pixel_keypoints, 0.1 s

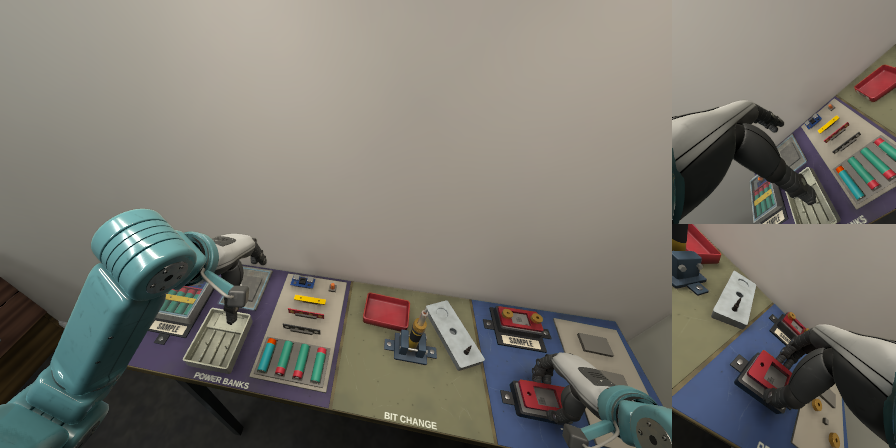R 376 302 509, 0 73 69, 20 -67 71, 41, tips 15 15 124, 24 70 125, 6 71 125. L -152 104 486, 0 73 68, -18 67 -72, 96, tips 15 12 123, 21 -106 124, 4 -106 125. Base. Camera 1412, 0 -73 -69

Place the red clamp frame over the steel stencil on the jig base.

R748714505713774515703731494t500508499i499495499m500496499 L393516500 B500500500
